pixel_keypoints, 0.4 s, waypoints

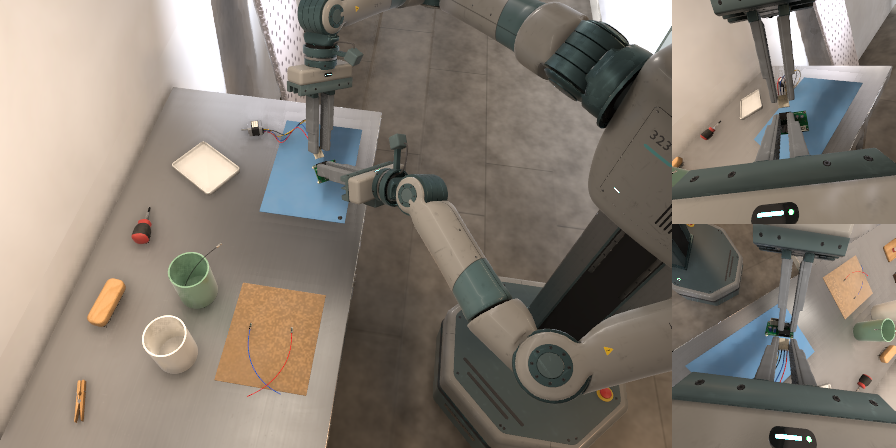R -35 -164 1101, -3 87 48, -77 29 -57, 20. L -18 -114 1099, -65 -25 72, 76 -29 58, 13. Camera 1851, 0 -55 -83

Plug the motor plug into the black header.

R484300500488384495480387506 L531422494495413493488417500
